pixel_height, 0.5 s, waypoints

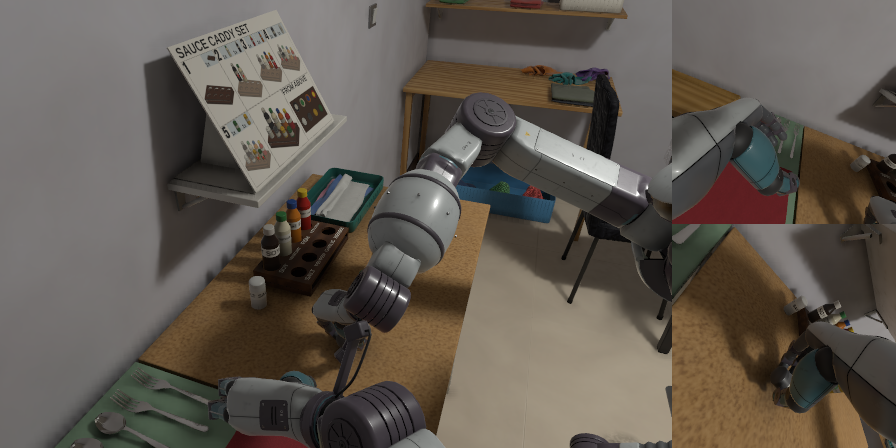R 24 731 730, 25 93 28, -72 -2 70, 31, tips 21 30 153, 30 81 155, 6 82 154. L -98 582 481, -9 66 74, 99 -1 13, 64, tips 22 -15 153, 30 -100 155, 5 -100 154. Base. Camera 768, 0 53 85, 100 0 0

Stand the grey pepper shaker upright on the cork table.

R342325057480509521485t500509498i500494499m500497499 L267385185500500500499t500500500m500500500 B500500500
